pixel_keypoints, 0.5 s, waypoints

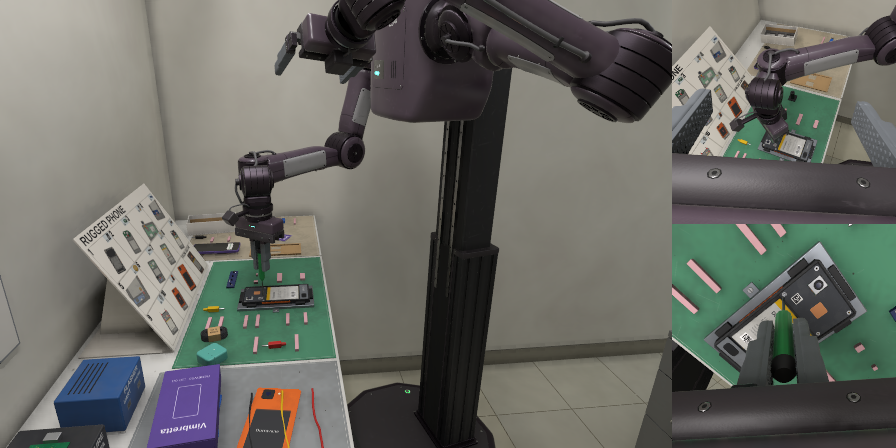R -180 99 1049, 0 94 34, -88 -16 45, 14. L -39 -263 747, -42 16 89, 90 -2 43, 110. Base. Camera 562, 0 -94 -34

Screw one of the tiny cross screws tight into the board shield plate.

R421490500429559511421561490 L507214500510278500441264500 B500500500
